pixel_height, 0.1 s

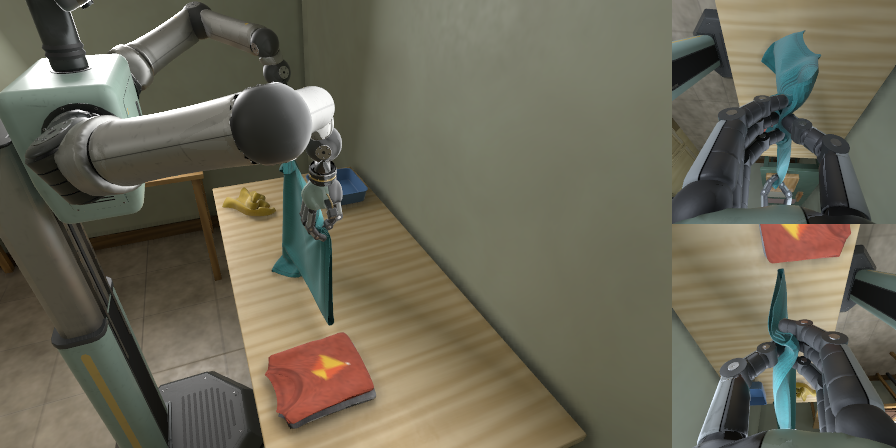R -33 545 763, -3 99 10, -94 0 -35, 1, tips 0 -5 143, 23 4 145, 0 13 148, -23 4 144. L -148 494 1081, 6 98 -17, 94 0 34, 1, tips 0 6 142, 23 -5 145, 0 -13 147, -23 -5 144. Base. Camera 897, 0 57 82, 100 0 0

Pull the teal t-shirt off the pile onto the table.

R331234330500501496499t500508497i500500500m500489496r500499499 L294159380503499497499t500493497i500500500m500509497r500501500 B500500500
